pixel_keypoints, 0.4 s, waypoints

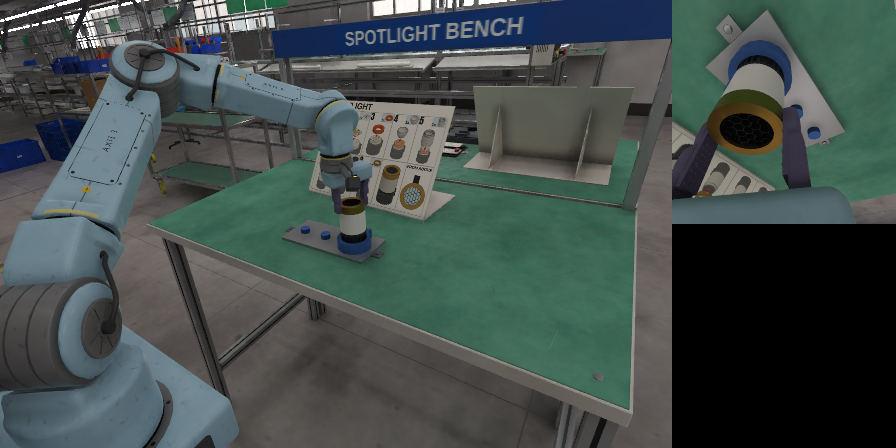R 9 -37 813, 8 89 46, -85 30 -44, 59. Base. Camera 457, -8 -89 -46

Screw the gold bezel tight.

R498393504517467496488478512 B500500500
